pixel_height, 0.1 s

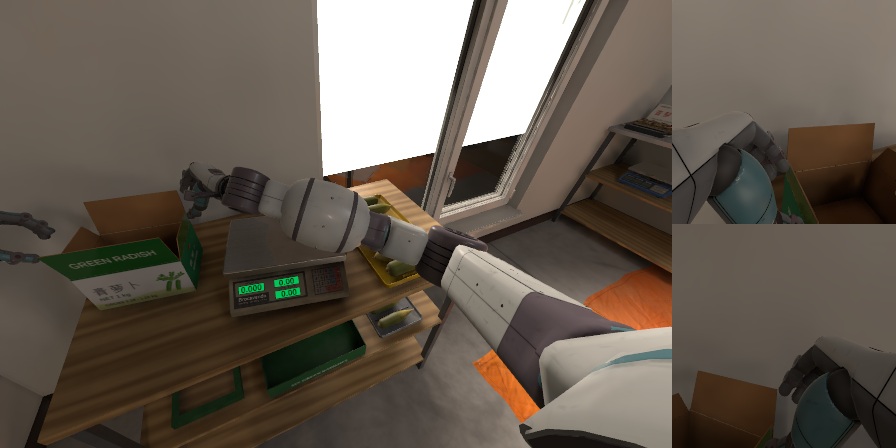R -383 389 573, -67 73 14, -33 -46 82, 57, tips 21 19 153, 30 97 155, 6 97 154. L -719 435 456, 55 77 32, 27 20 -94, 57, tips 21 -19 153, 30 -97 155, 6 -96 154. Base. Head -24 39. Camera 653, 0 63 77, 100 0 0

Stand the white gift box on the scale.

R190209239482506498501t500500500i500500500m500500500 L035243218500500500501t500500501i500501500m500500500 B500500500 E501499
